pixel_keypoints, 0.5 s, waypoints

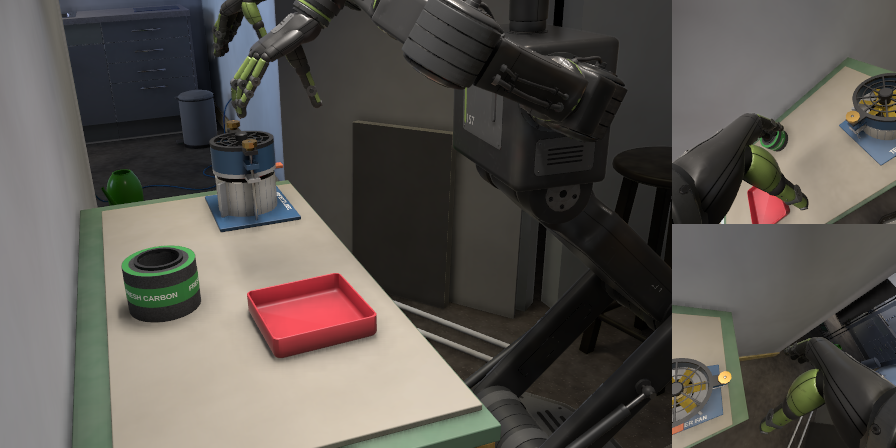R -183 -343 1370, 6 92 38, -91 -11 40, 96, tips 15 -12 123, 21 106 124, 4 106 125, -13 107 122, -28 104 102. L -88 -185 1068, 5 92 38, 97 -13 19, 96, tips 15 12 123, 21 -106 124, 4 -106 125, -13 -107 122, -28 -104 102. Base. Camera 486, -4 -92 -38

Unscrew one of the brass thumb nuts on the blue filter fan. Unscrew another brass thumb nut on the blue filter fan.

R402147498434240498383239498t500500500r500500500 L437201498480315498406326498 B527459546
